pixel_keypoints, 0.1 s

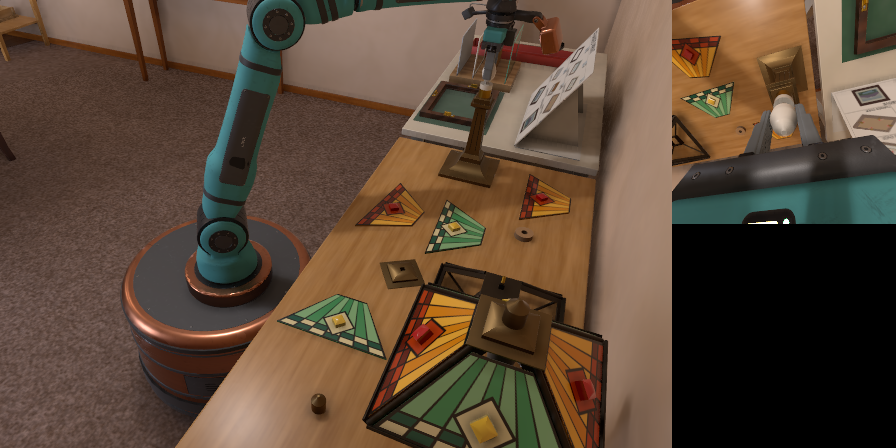R 398 -395 1328, -1 78 62, 43 -56 71, 32. Base. Camera 809, 1 -78 -62

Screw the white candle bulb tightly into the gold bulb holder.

R660202500645275508657270493 B500500500
